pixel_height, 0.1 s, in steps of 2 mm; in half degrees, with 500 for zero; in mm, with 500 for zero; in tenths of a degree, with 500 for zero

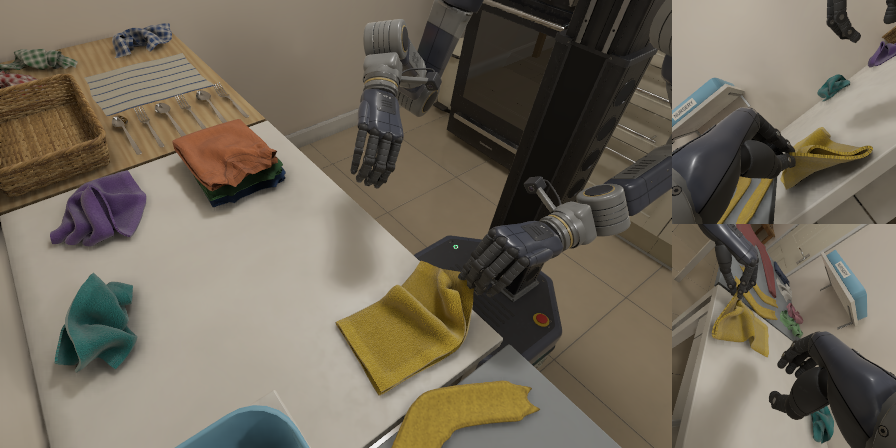R 60 482 599, -30 90 -31, 19 -26 -95, 34, tips 15 23 124, 21 71 125, 4 71 125, -13 72 122, -28 74 110. L 213 557 430, -62 74 -27, 68 68 29, 0, tips 15 -39 126, 21 -52 126, 4 -48 125, -12 -47 121, -28 -49 109. Base. Camera 1415, 0 71 70, 100 0 0

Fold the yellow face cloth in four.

R371173466500500500501t500500500i500500500m500500500r500500500l500500500 L467271438501506496500t507451470i497528486m502510494r500500500l500500500 B500500500
